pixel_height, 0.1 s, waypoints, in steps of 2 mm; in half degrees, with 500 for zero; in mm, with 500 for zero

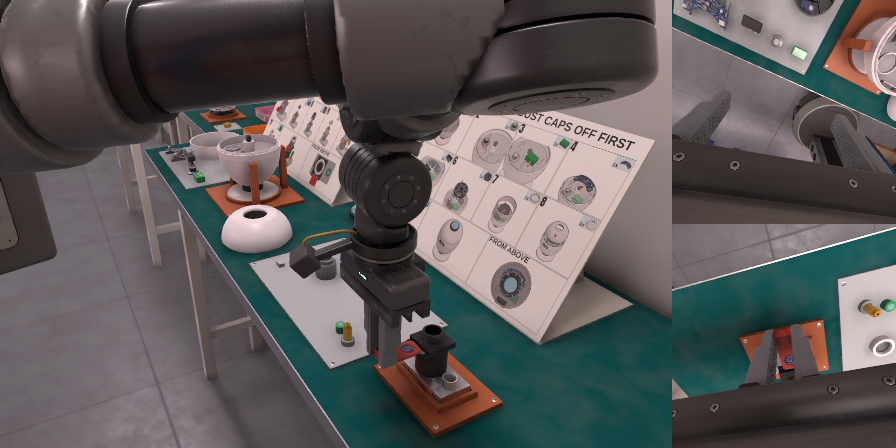R 43 415 511, 0 100 0, -45 0 89, 17. L -379 262 1229, 0 100 0, 63 0 -78, 110. Camera 1315, -1 45 90, 100 2 0

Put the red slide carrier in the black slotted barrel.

R389347449500500500484 L163083526
